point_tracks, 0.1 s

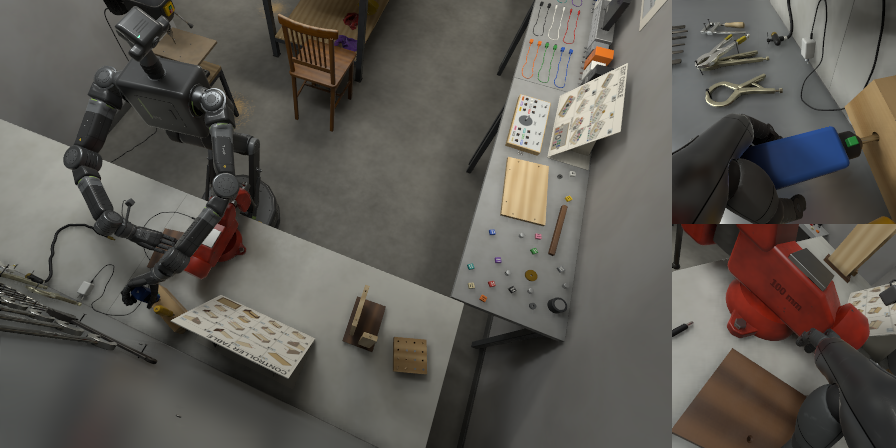R -704 78 1402, 5 38 92, 97 19 -13, 96, tips 15 -36 106, 21 129 107, 4 130 108, -13 131 104, -31 125 83. L -684 277 1201, -25 95 18, 96 27 -8, 44, tips 15 -17 124, 21 -76 126, 4 -76 125, -13 -77 121, -27 -74 109. Base. Camera 1380, -1 -41 -91
0: (147.1, 231.4, 1.291)
1: (150.5, 239.2, 1.409)
2: (176.2, 244.8, 1.394)
3: (0.015, -0.036, 0.106)
4: (0.021, 0.129, 0.107)
5: (0.004, 0.130, 0.108)
6: (-0.013, 0.131, 0.104)
7: (-0.031, 0.125, 0.083)
10: (145.5, 270.0, 1.180)
11: (148.7, 304.2, 1.199)
12: (132.1, 299.1, 1.204)
13: (0.015, -0.017, 0.124)
14: (0.021, -0.076, 0.126)
15: (0.004, -0.076, 0.125)
16: (-0.013, -0.077, 0.121)
17: (-0.027, -0.074, 0.109)
base: (0.000, 0.000, 0.000)

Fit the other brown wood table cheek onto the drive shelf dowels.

0: (147.1, 231.3, 1.291)
1: (150.5, 239.2, 1.409)
2: (176.2, 244.8, 1.394)
4: (0.021, 0.130, 0.107)
10: (145.7, 270.0, 1.180)
11: (147.8, 303.9, 1.199)
12: (133.3, 299.4, 1.204)
13: (0.015, -0.021, 0.124)
14: (0.021, -0.071, 0.125)
15: (0.004, -0.071, 0.125)
16: (-0.013, -0.072, 0.121)
17: (-0.027, -0.069, 0.109)
